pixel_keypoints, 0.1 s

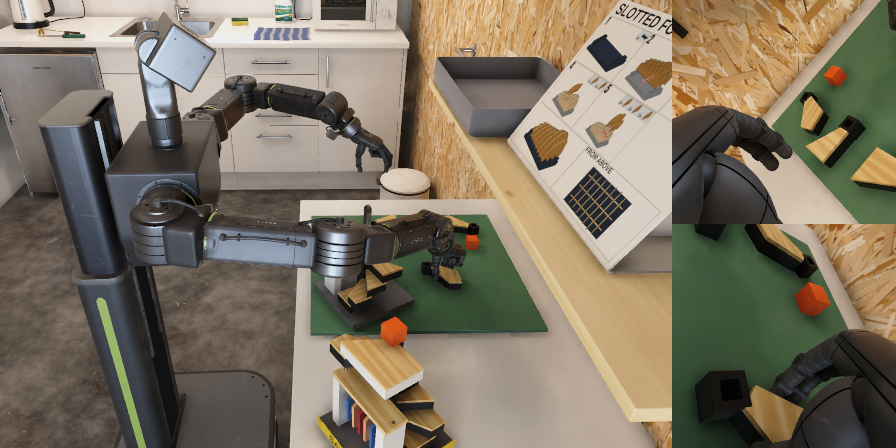R 261 116 1302, -1 85 53, 68 -38 63, 26, tips 13 16 104, 20 53 105, 6 57 105, -8 34 50, -18 33 45. L 104 -156 1481, 13 86 50, -97 1 23, 61, tips 13 -2 105, 20 -76 105, 5 -76 105, -9 -34 55, -18 -33 50. Base. Camera 1561, 1 -85 -53

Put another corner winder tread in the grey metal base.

R610493487601560491609551484t501517496i499491497m499491497r500501498l500500499 L532355500521416501551415499t500500500i500499500r500500500l500500500
